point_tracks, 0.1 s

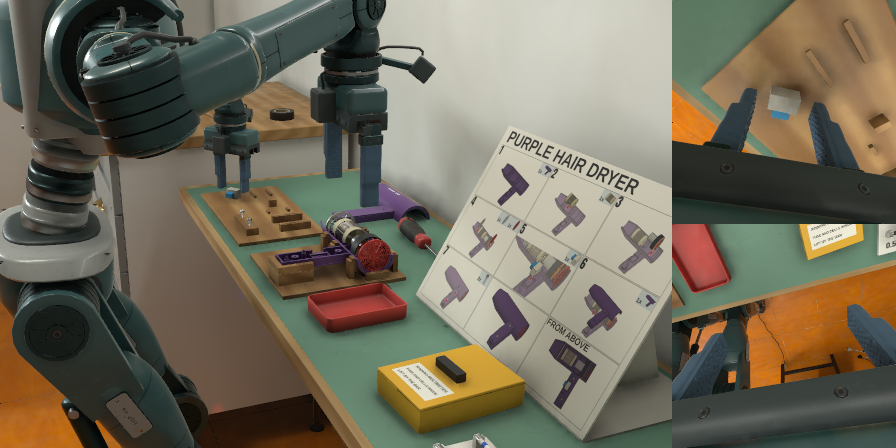R 17 -51 983, 0 94 34, 34 32 -88, 110. L -217 -84 1735, -1 94 35, 86 18 -47, 50. Base. Camera 543, 0 -94 -34
0: (350.1, 80.4, 0.941)
1: (331.4, 166.2, 1.040)
2: (369.8, 196.4, 0.925)
10: (230.0, 128.0, 1.694)
11: (245.6, 186.0, 1.719)
12: (219.2, 180.9, 1.752)
base: (0.000, 0.000, 0.000)

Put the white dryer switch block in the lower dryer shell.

10: (230.6, 130.3, 1.695)
11: (240.3, 187.2, 1.728)
12: (225.4, 184.2, 1.747)
